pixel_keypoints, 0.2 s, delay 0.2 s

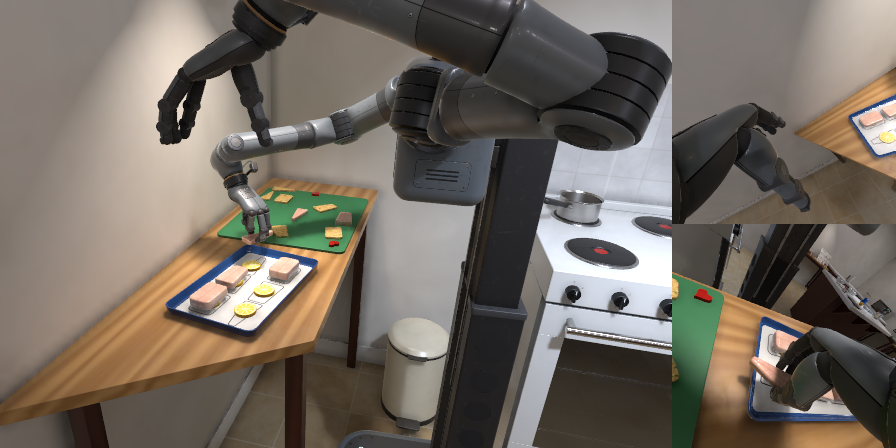R -216 27 1240, -4 92 39, 72 30 -63, 25, tips 17 25 124, 25 65 125, 6 68 125, -13 41 58. L -152 -120 606, -4 92 39, 99 9 -12, 96, tips 17 13 122, 29 -106 123, 6 -107 125, -18 -107 121. Base. Camera 603, 5 -92 -40

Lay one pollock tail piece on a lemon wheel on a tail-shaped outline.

R416473471412534465422537479t501508498i500497499m500496499r500500500 L380220500427369500344360500 B500500500
